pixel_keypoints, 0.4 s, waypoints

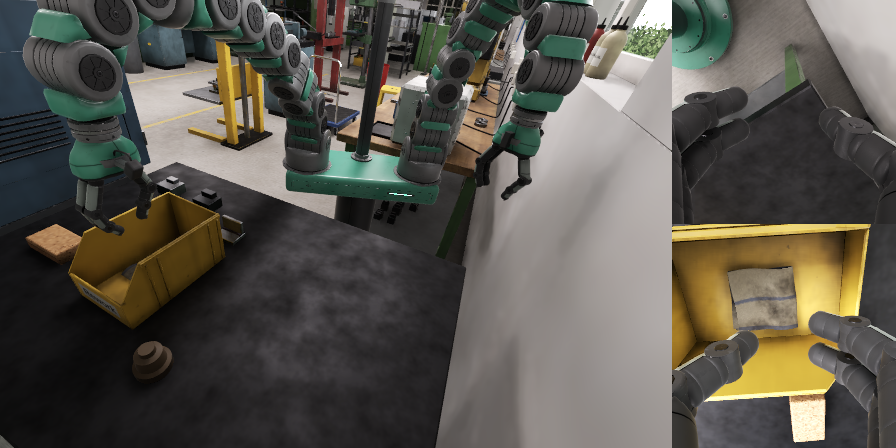R -369 -11 532, -11 82 57, -46 46 -76, 32, tips 0 -26 146, 12 24 147, -12 24 147. L 371 -88 703, -10 80 59, 45 57 -69, 46, tips 0 32 146, 12 -31 147, -12 -31 147. Camera 512, 10 -80 -59

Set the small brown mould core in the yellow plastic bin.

R280461310317562326258600236t500485500i500515500m500515500 L680368500670454496645432503t500500500i500500500m500500500
